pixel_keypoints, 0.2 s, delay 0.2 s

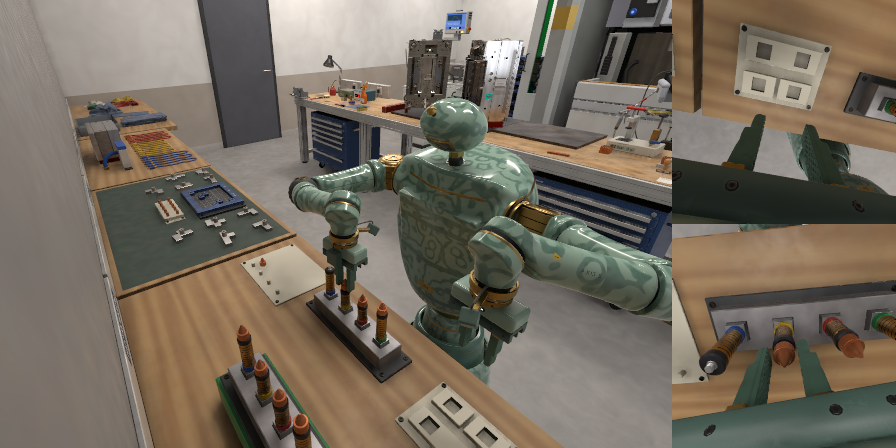R 24 151 905, 3 88 47, 69 33 -65, 29. L 246 216 616, 2 87 49, -58 -39 72, 40. Base. Camera 700, -2 -88 -48

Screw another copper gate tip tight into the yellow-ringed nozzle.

R508527501498587481519586520 L652604500
